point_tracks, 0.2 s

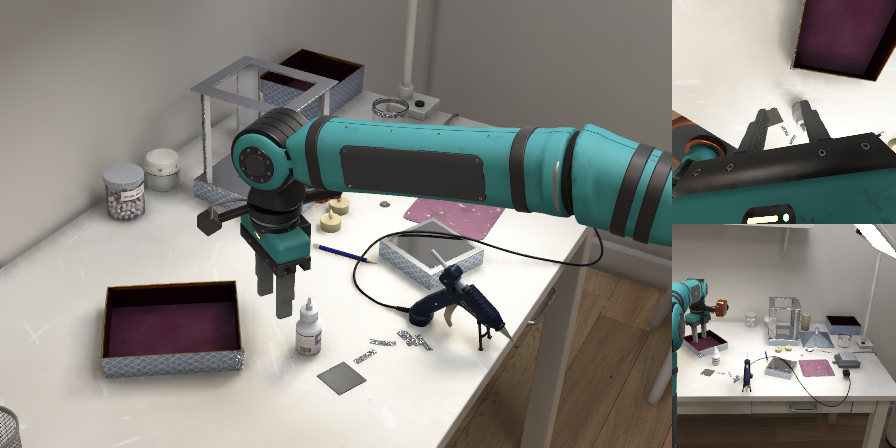R -81 97 1353, -3 84 54, -49 -49 72, 45. Camera 1714, 4 -84 -54
0: (273.8, 220.4, 1.287)
1: (284.8, 309.8, 1.329)
2: (262.8, 283.3, 1.376)

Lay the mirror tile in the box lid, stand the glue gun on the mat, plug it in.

0: (279.0, 221.5, 1.287)
1: (295.1, 316.5, 1.319)
2: (263.1, 279.2, 1.385)
